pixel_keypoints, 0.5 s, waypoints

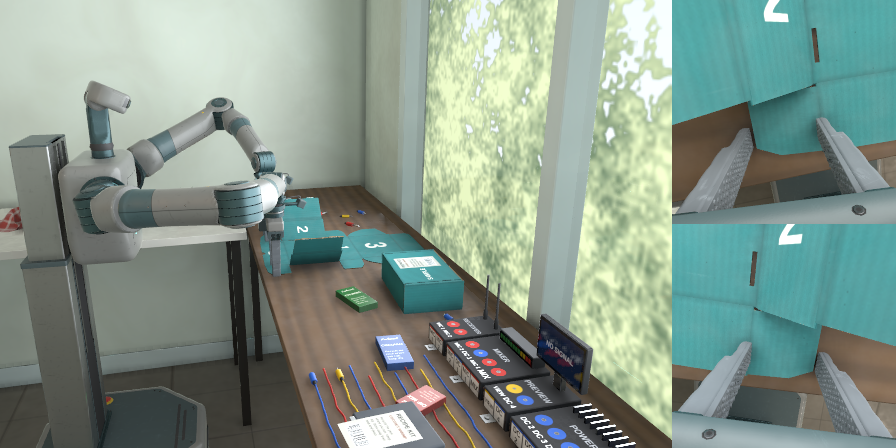R -184 129 1739, -1 94 35, 19 35 -92, 70. L -243 38 2031, 2 97 24, 19 24 -95, 70. Base. Camera 655, -1 -95 -30

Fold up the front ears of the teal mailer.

R436500503437547501439563506 L429461494432516496430507491 B500500500
